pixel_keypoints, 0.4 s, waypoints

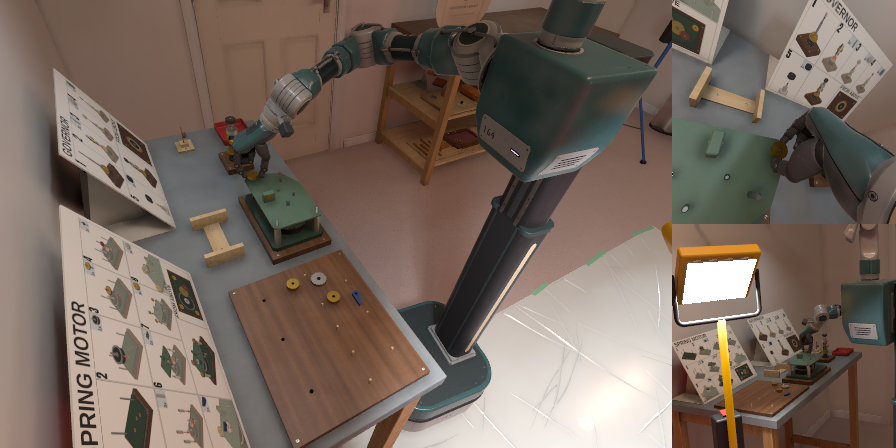R -211 -129 939, -5 72 70, -99 7 -15, 14, tips 16 26 125, 15 66 126, 7 45 69, -10 42 62, -21 40 56. Base. Camera 671, 7 -72 -70

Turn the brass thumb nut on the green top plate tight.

R411360500421422499410423500t484503500i516497500m500500500r500500500l500500500 B500500500
